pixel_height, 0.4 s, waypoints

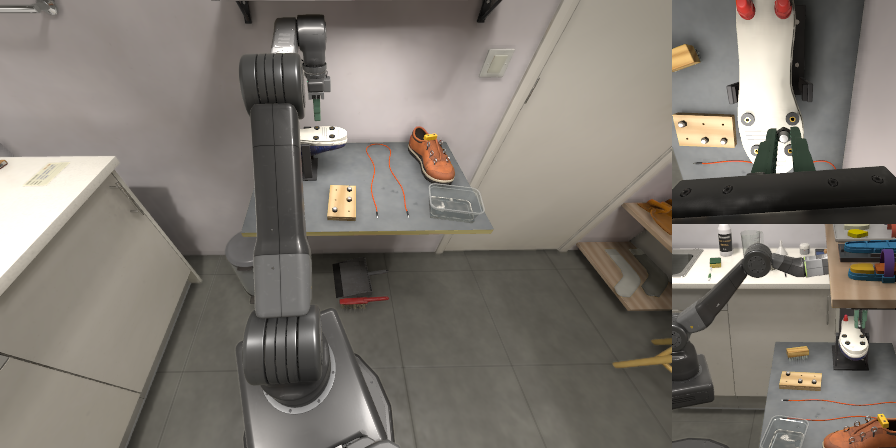R -62 403 830, 0 100 -1, -8 1 100, 15. Camera 608, 0 75 66, 100 0 0

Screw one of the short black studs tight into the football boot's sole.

R315112205501494500485
